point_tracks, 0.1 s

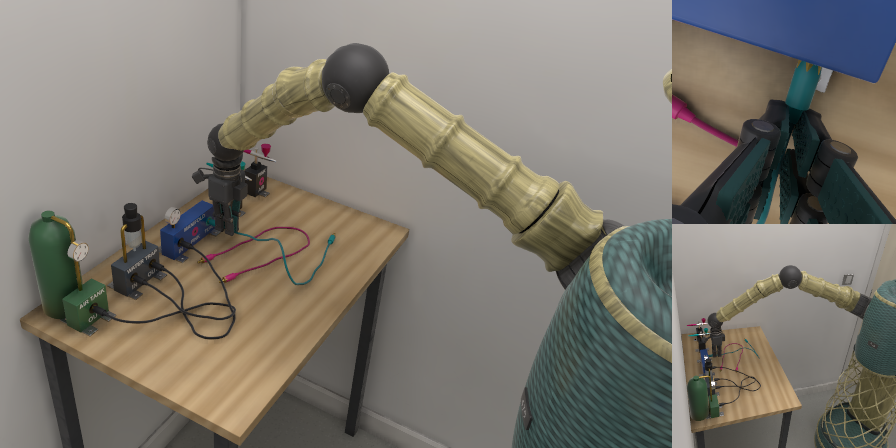R -270 2 1643, -9 82 56, 46 -47 75, 7. Base. Camera 1856, 9 -82 -57
0: (225.9, 182.3, 1.575)
1: (222.7, 226.4, 1.633)
2: (229.1, 221.3, 1.653)
base: (0.000, 0.000, 0.000)

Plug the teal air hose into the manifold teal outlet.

0: (225.3, 181.7, 1.577)
1: (216.7, 229.4, 1.619)
2: (232.6, 216.9, 1.670)
